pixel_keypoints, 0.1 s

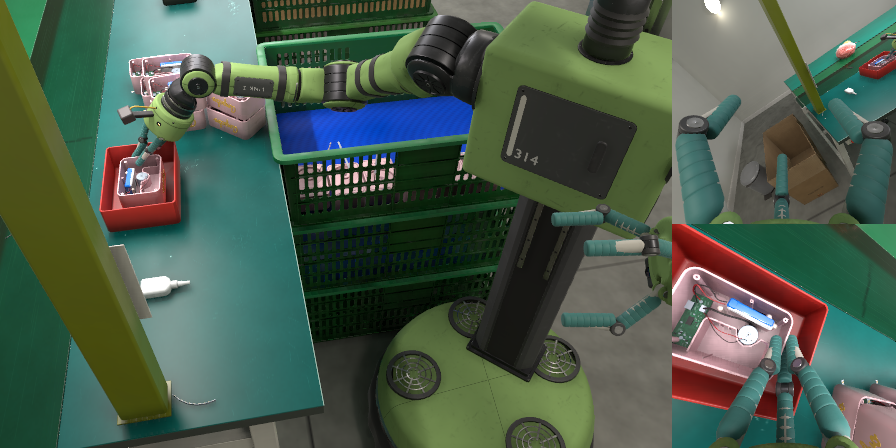R -401 -136 1243, -62 61 49, -75 -65 -14, 7. L 216 36 569, -100 2 8, 4 -70 71, 102. Camera 867, 0 -68 -73

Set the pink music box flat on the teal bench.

R332328489308394489299384490 L855553500
